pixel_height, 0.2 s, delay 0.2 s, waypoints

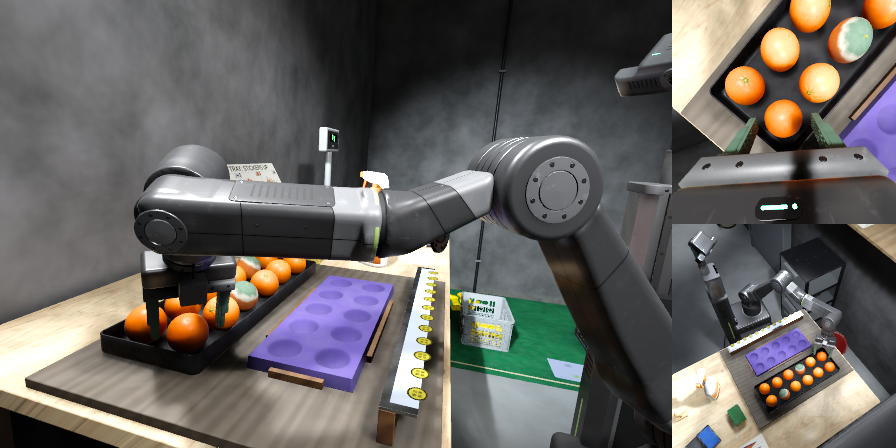R -201 251 487, -17 93 34, 88 0 47, 76. Base. Camera 319, 1 19 98, 100 -5 0

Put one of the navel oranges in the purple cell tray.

R188330051500500500477 B500500500
